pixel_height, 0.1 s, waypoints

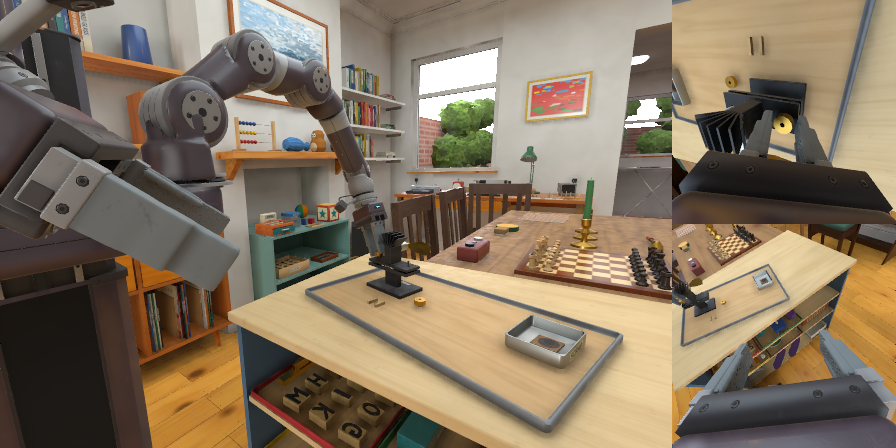R -92 49 222, 73 62 30, 36 3 -93, 94. L 107 228 828, 22 93 -30, -41 37 83, 33. Base. Camera 326, -1 18 98, 100 3 0

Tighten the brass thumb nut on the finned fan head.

R208238277500500500500 L378249099488451517500 B500500500
